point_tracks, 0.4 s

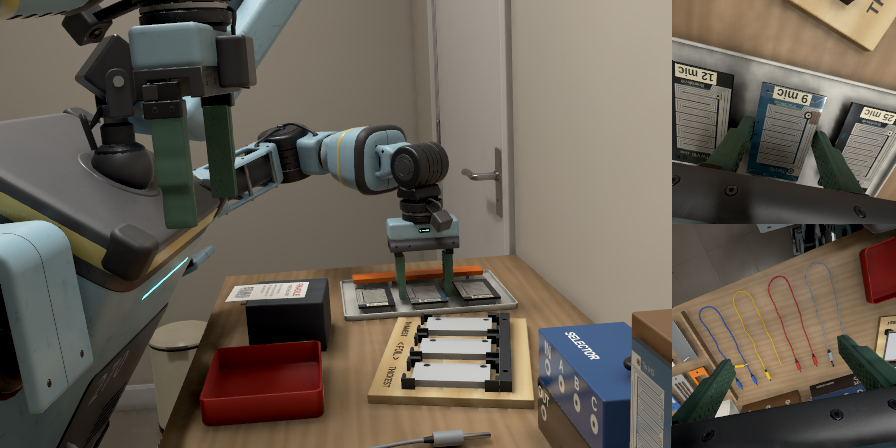R -99 -22 545, 7 98 20, 9 -21 97, 110. L 147 109 1201, 7 98 20, -100 7 -1, 63. Base. Camera 385, -7 -98 -20
0: (185.4, 28.5, 0.520)
1: (177.4, 210.7, 0.482)
2: (223.8, 180.5, 0.608)
10: (420.9, 218.1, 1.177)
11: (399.0, 291.0, 1.201)
12: (448.9, 287.5, 1.202)
base: (0.000, 0.000, 0.000)

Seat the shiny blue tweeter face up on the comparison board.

0: (185.5, 28.5, 0.520)
1: (177.4, 210.8, 0.482)
2: (223.8, 180.5, 0.608)
10: (420.7, 212.0, 1.175)
11: (401.2, 285.0, 1.199)
12: (446.1, 281.9, 1.200)
